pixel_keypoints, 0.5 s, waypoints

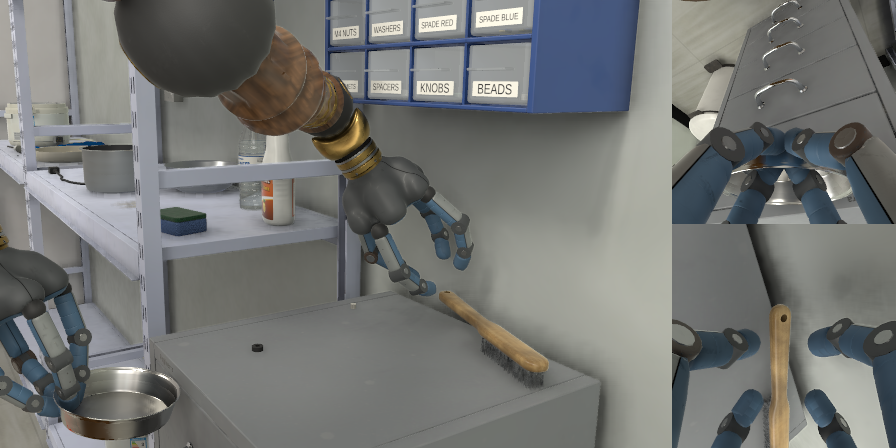R 140 60 967, 56 76 32, 74 -30 -60, 61, tips 0 -40 179, 40 0 179, 0 40 179, -40 0 179. L -314 198 771, 40 90 17, -68 16 71, 4, tips 0 12 178, 10 1 179, -1 -11 179, -10 0 179. Camera 350, 1 -98 -21

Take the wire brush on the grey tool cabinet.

R552466498575572497620551499t500503500i498500500m500498500r502500500 L177618499224755497231756501t500476484i467495476m503535474r536502471
